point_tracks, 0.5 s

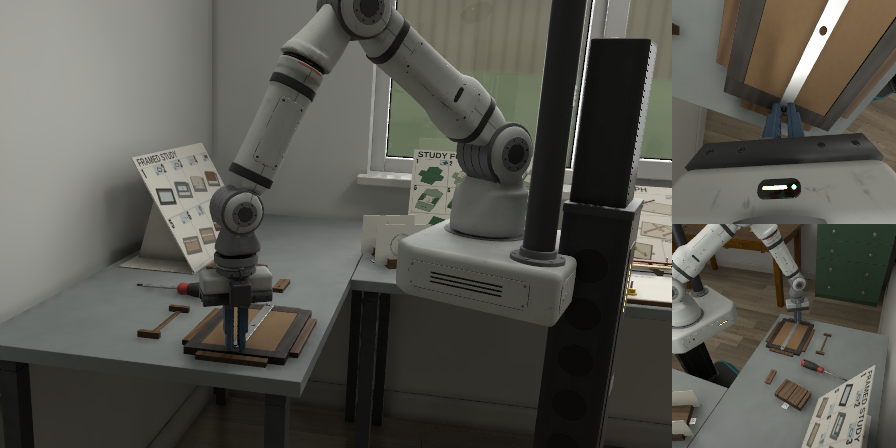R -166 194 1016, -5 97 23, 94 -4 34, 8. Base. Camera 450, 5 -97 -22
0: (235.1, 270.9, 0.988)
1: (226.0, 341.0, 1.011)
2: (243.0, 339.2, 1.021)
base: (0.000, 0.000, 0.000)

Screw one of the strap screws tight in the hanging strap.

0: (235.1, 271.0, 0.989)
1: (228.5, 341.0, 1.012)
2: (240.3, 339.4, 1.020)
